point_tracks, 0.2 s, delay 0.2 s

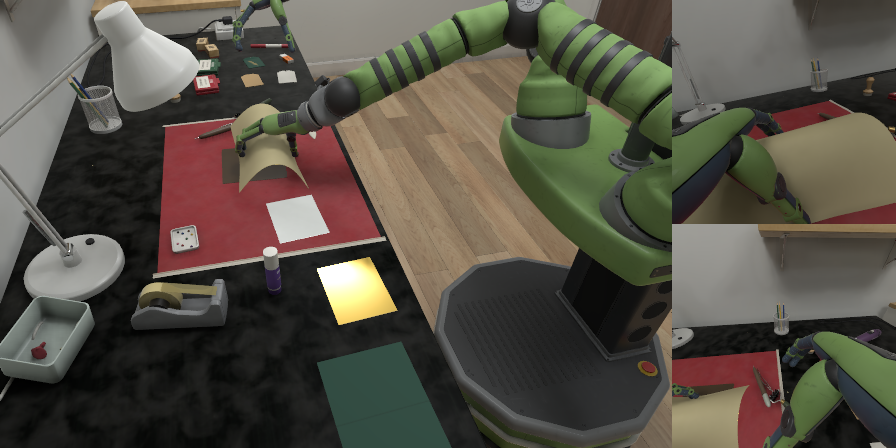R -178 -447 1255, -7 98 18, -99 -9 12, 118, tips 15 -28 141, 23 110 144, 6 110 144. L -150 -173 1178, -27 44 86, 95 1 30, 109, tips 15 15 145, 23 -108 142, 5 -111 143. Camera 661, 0 -76 -65
0: (266.7, -5.1, 1.234)
1: (291.3, 47.1, 1.247)
2: (238.0, 44.2, 1.264)
3: (0.015, -0.028, 0.141)
4: (0.023, 0.110, 0.144)
5: (0.006, 0.110, 0.144)
10: (280.5, 118.5, 1.075)
11: (298.0, 151.3, 1.197)
12: (243.8, 148.4, 1.158)
13: (0.015, 0.015, 0.145)
14: (0.023, -0.108, 0.142)
15: (0.005, -0.111, 0.143)

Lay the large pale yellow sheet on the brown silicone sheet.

0: (266.7, -5.0, 1.233)
1: (291.2, 47.1, 1.247)
2: (237.9, 44.2, 1.264)
10: (280.6, 118.5, 1.075)
11: (299.8, 151.5, 1.199)
12: (241.8, 148.2, 1.157)
13: (0.015, 0.014, 0.145)
14: (0.024, -0.128, 0.136)
15: (0.005, -0.128, 0.141)
